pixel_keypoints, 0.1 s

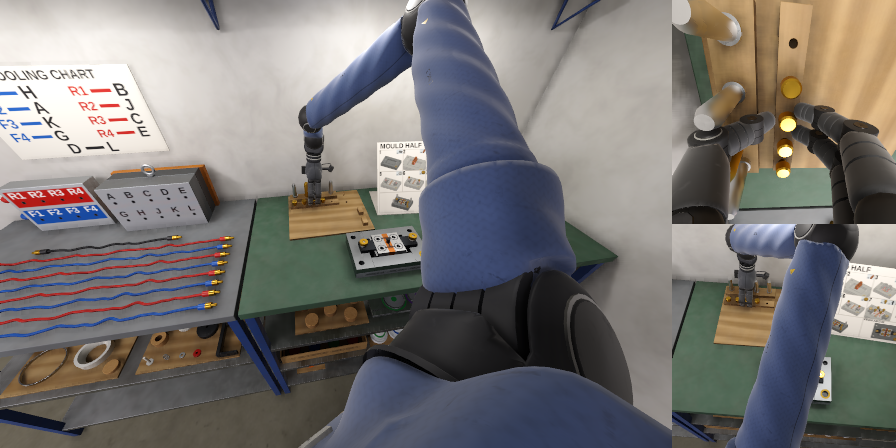R -103 -113 1007, -7 81 58, 18 58 -79, 21, tips 0 -22 177, 15 21 178, -15 20 178. Base. Head -44 40. Camera 609, 0 -76 -65

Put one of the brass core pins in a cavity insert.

R477424500476459495477464505t500505500i500495500m500495500 B500500500 E500500
